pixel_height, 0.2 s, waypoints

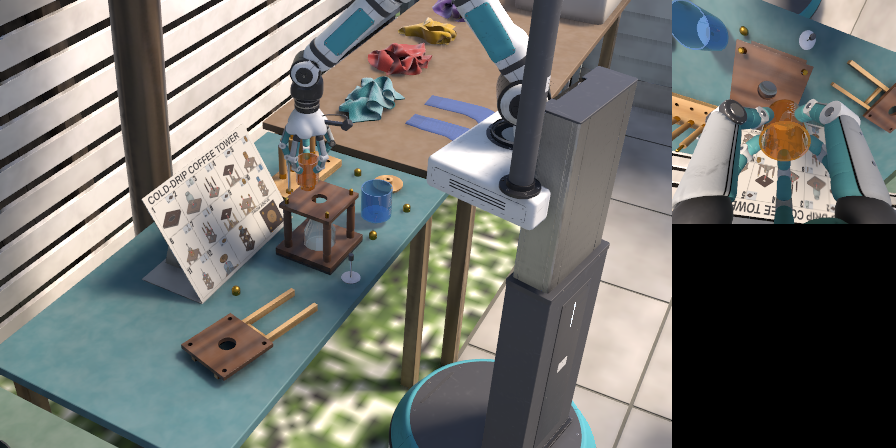R -66 1146 1829, -1 100 0, -92 -1 -39, 52, tips 0 -33 147, 33 -10 147, 20 28 147, -20 27 147, -31 -10 147. Base. Camera 1438, 0 59 81, 100 0 0

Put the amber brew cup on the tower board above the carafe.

R315158282500499499485t500514494i480506492m489483492r512484492l518505492 B500500500
